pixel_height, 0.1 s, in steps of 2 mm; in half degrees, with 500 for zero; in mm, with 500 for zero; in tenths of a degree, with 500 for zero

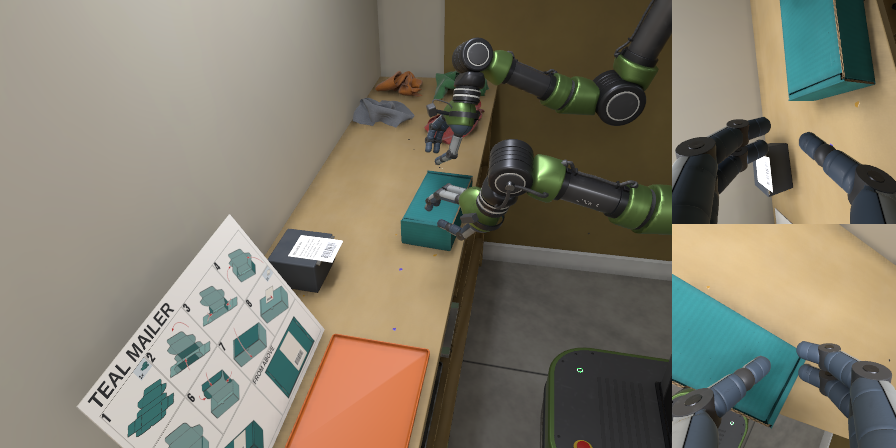R 178 666 1205, -43 89 18, -20 -28 94, 24, tips 0 -21 145, 12 20 147, -12 20 146. L 148 672 960, -56 49 67, 35 87 -34, 26, tips 0 22 145, 12 -20 147, -12 -21 147. Base. Camera 1674, -6 58 82, 100 10 0

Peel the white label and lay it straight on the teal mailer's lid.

R437149505480535479499t500500500i500499500m500500500 L418219498499490508500t500500500i500499500m500501500 B500500500
